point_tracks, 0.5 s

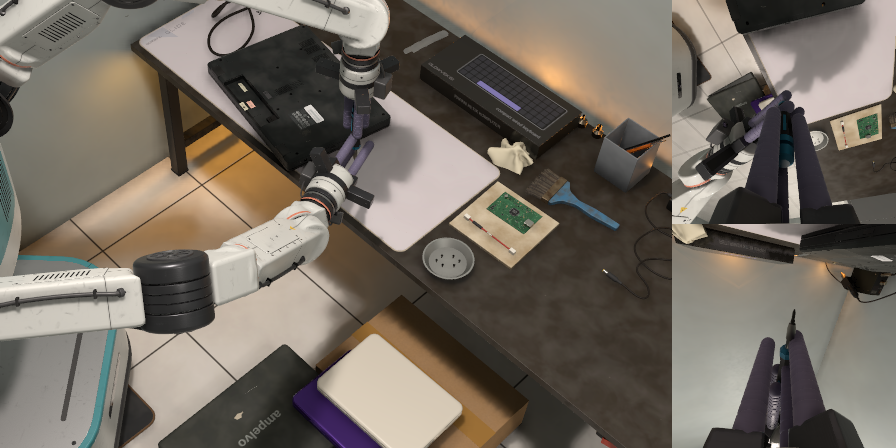R 43 -150 1952, 44 -70 57, -55 29 78, 21. L 37 -176 1914, -3 64 76, 82 -42 38, 18. Camera 1582, 3 -62 -78
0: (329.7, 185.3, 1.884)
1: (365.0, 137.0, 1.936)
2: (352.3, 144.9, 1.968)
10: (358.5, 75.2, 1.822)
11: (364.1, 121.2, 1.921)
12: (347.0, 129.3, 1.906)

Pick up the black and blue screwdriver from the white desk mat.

0: (329.6, 185.5, 1.883)
1: (369.3, 134.6, 1.924)
2: (348.2, 147.7, 1.978)
10: (358.4, 75.1, 1.822)
11: (360.1, 123.0, 1.918)
12: (350.9, 127.3, 1.910)
